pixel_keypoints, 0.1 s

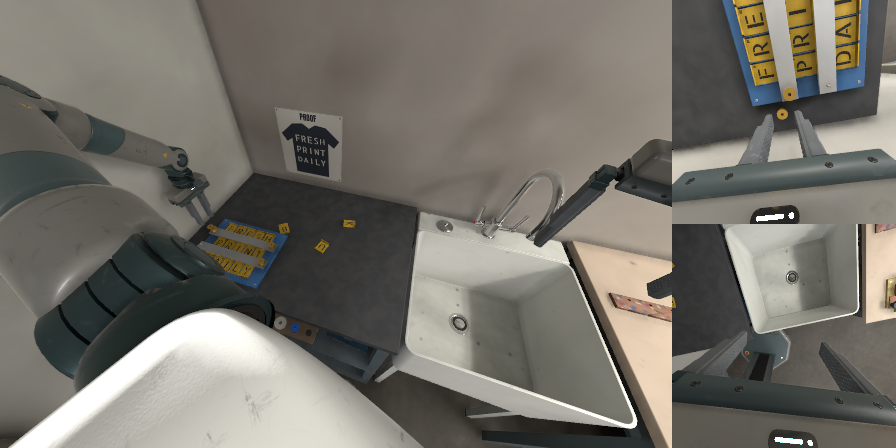R 392 55 337, 0 67 75, 78 47 -42, 128. L -505 -24 864, -4 67 75, -34 69 -64, 38. Base. Head 39 48. Camera 704, 0 -66 -75

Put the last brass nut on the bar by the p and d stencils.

R851466498 L356456515366498514372482515 B500500500
